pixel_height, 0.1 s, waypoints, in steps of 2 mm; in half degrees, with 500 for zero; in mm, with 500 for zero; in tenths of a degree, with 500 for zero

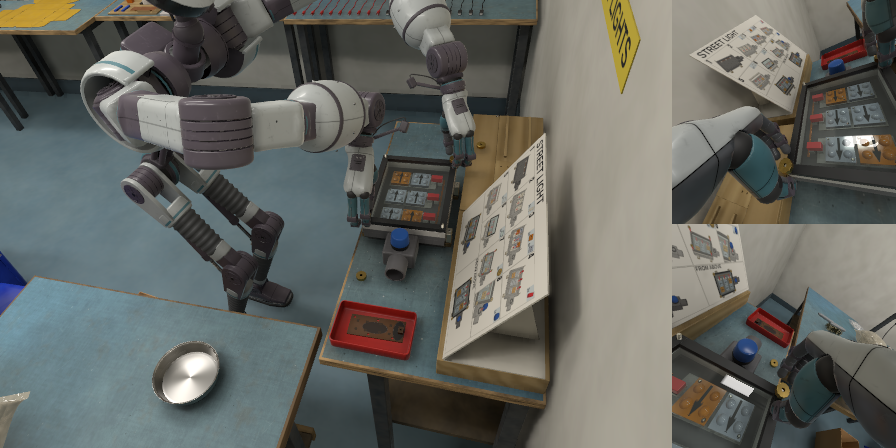R -27 851 870, 0 100 0, -31 0 -95, 40, tips 22 28 153, 34 88 154, 9 88 154. L 225 852 1061, 0 100 0, -29 0 96, 39, tips 21 -28 153, 33 -88 155, 9 -88 154. Base. Camera 1769, -8 71 70, 99 12 0

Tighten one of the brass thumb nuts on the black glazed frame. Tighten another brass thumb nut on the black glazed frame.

R364211459500478500492t499504500i500496500m500495500 L453154459500478500494t501493499i500503500m500503500 B500500500
